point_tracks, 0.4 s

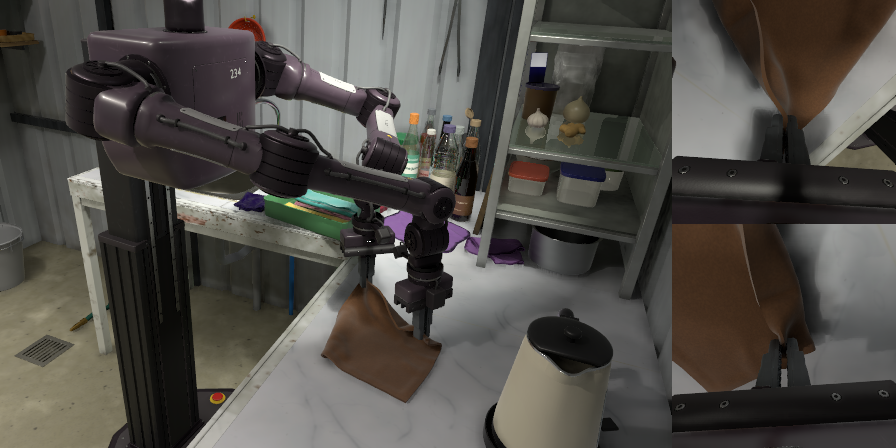R 173 217 1049, 2 92 38, 85 -22 48, 6. L 66 126 1153, -1 93 37, -98 7 -20, 3. Camera 676, 5 -91 -42
0: (423.4, 278.1, 1.003)
1: (415.7, 332.7, 1.042)
2: (425.6, 328.6, 1.055)
10: (366.6, 229.8, 1.109)
11: (360.0, 280.4, 1.151)
12: (369.9, 279.4, 1.155)

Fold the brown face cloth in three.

0: (423.8, 275.4, 0.998)
1: (416.3, 330.1, 1.039)
2: (425.8, 326.1, 1.051)
10: (367.2, 228.8, 1.106)
11: (361.2, 279.3, 1.149)
12: (369.9, 278.3, 1.154)
